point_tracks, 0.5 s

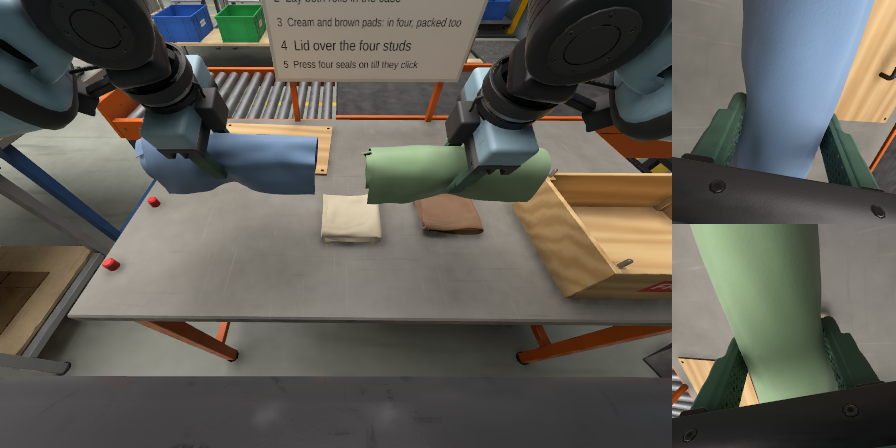R 180 -87 367, 1 30 95, -1 95 -30, 57. L -182 -111 380, 0 28 96, 1 -96 28, 56. Base. Head 0 53. Camera 481, 0 -60 -80
0: (504.8, 105.2, 0.253)
1: (449.4, 144.4, 0.379)
2: (456.3, 188.5, 0.356)
10: (169.6, 91.1, 0.265)
11: (223.2, 132.1, 0.391)
12: (216.3, 174.4, 0.369)
base: (0.000, 0.000, 0.000)
head: (0.001, 0.925)

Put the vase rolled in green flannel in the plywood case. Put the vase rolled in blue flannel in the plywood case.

0: (505.3, 104.6, 0.252)
1: (449.8, 145.6, 0.377)
2: (456.2, 186.5, 0.355)
10: (168.8, 90.5, 0.264)
11: (222.6, 133.2, 0.389)
12: (216.2, 172.5, 0.369)
base: (0.001, -0.015, 0.000)
